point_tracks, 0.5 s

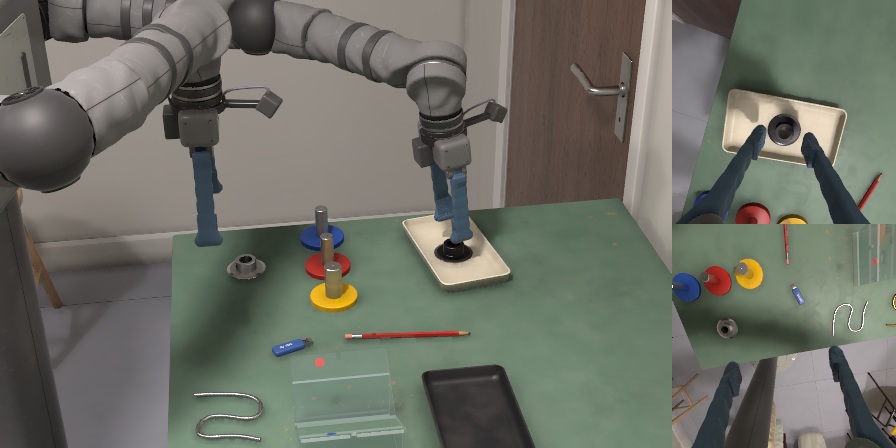R -169 -18 1489, 3 86 51, 9 50 -86, 124. L 179 -4 1715, 15 83 54, 29 48 -83, 52. Camera 936, -3 -86 -51
0: (199.7, 128.2, 1.428)
1: (208.4, 184.0, 1.550)
2: (207.5, 237.7, 1.427)
10: (444.4, 152.3, 1.650)
11: (460.8, 231.6, 1.685)
12: (443.2, 209.0, 1.745)

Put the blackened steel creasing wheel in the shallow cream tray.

0: (199.7, 128.1, 1.428)
1: (208.3, 184.0, 1.551)
2: (207.4, 237.6, 1.427)
10: (431.1, 117.2, 1.629)
11: (447.7, 198.3, 1.663)
12: (430.2, 176.6, 1.723)
